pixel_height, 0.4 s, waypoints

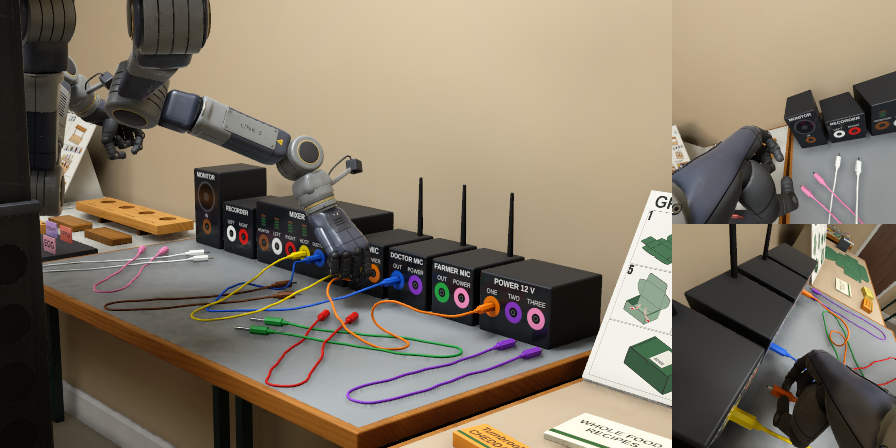R 27 465 1780, 4 96 28, 62 20 -76, 2, tips 17 34 106, 18 57 108, 6 45 62, -10 43 56, -22 41 51. L -428 291 2120, 25 97 3, -47 15 -87, 12, tips 17 -28 106, 17 -66 108, 6 -43 74, -10 -40 66, -21 -39 60. Base. Camera 504, 0 20 98, 100 0 0

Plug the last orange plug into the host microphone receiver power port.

R359280035500498501499t501511495i503487492m500499501r501499500l500500500 L128157213500500500501t500500500i500500500m500500501r500500499l500500499 B500500500
